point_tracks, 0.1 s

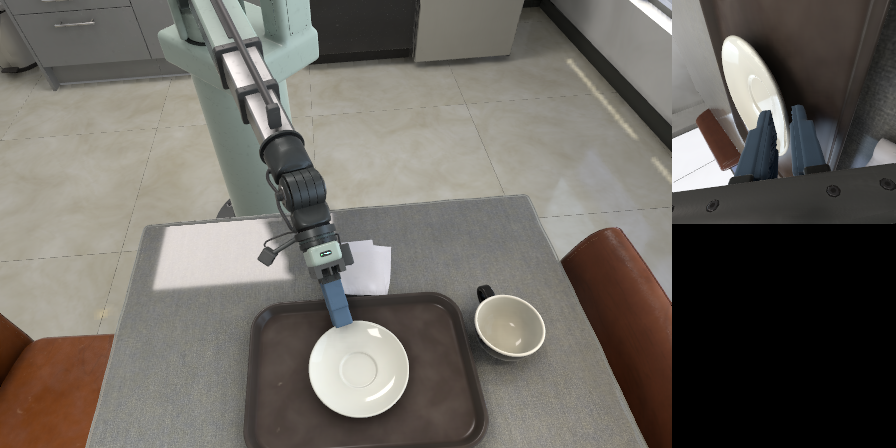R 8 153 753, 29 96 -5, -16 10 98, 17. Camera 706, -4 -65 -76
0: (318.6, 246.3, 0.758)
1: (341.8, 317.7, 0.734)
2: (338.0, 315.4, 0.771)

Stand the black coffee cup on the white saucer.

0: (321.2, 232.5, 0.760)
1: (345.4, 303.0, 0.736)
2: (339.5, 301.9, 0.772)
